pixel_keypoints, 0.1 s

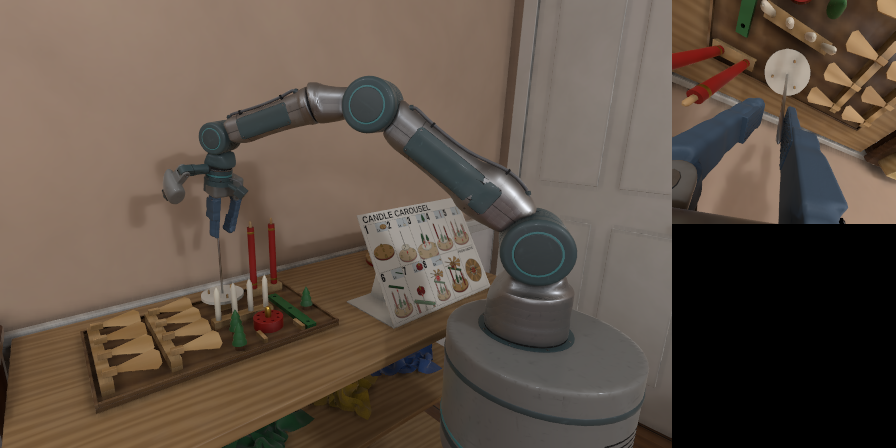R -311 19 1033, -16 91 39, -69 19 -70, 26. Base. Camera 507, 0 -97 -25

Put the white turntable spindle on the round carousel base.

R382445500
